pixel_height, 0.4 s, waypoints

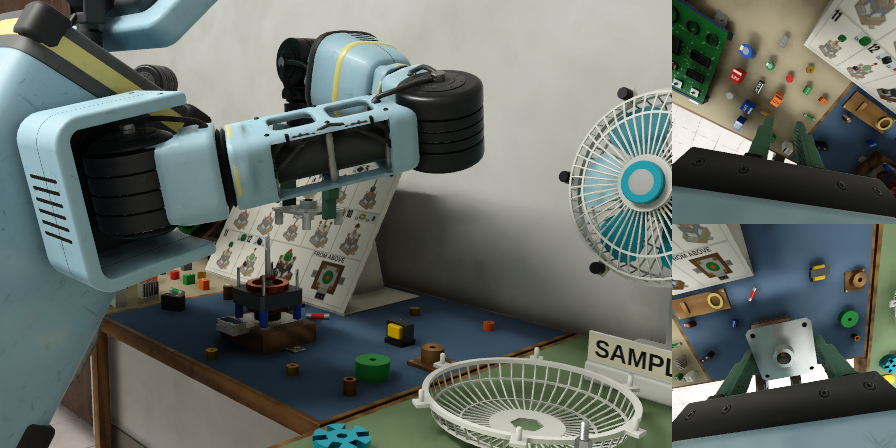R -38 169 1135, 1 100 0, 69 0 -73, 77. L -338 200 1466, 0 100 0, 88 0 -48, 29. Base. Camera 371, 0 17 99, 100 -1 0

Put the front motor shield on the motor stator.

R266217185500500500490 L155195171 B500500500
